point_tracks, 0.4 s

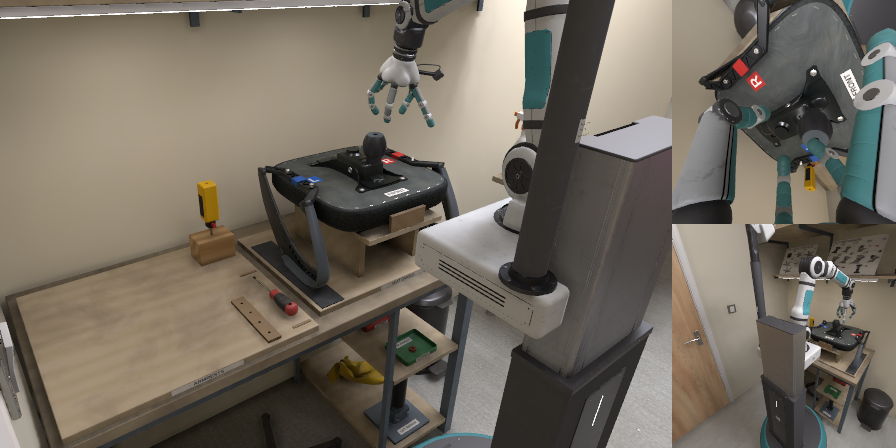R 148 -301 1378, -15 78 61, -81 26 -53, 63, tips 0 -39 147, 113 -36 129, 23 32 147, -23 32 147, -109 -35 133. Base. Camera 791, 2 -89 -46
0: (400.2, 67.4, 1.304)
1: (401.6, 108.3, 1.400)
2: (378.5, 112.9, 1.356)
3: (0.000, -0.039, 0.147)
4: (0.113, -0.036, 0.129)
5: (0.023, 0.032, 0.147)
6: (-0.023, 0.032, 0.147)
7: (-0.109, -0.035, 0.133)
base: (0.000, 0.000, 0.000)

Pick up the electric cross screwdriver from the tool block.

0: (366.7, 71.4, 1.220)
1: (367.1, 112.2, 1.322)
2: (341.4, 116.9, 1.279)
3: (0.000, -0.040, 0.147)
7: (-0.113, -0.036, 0.129)
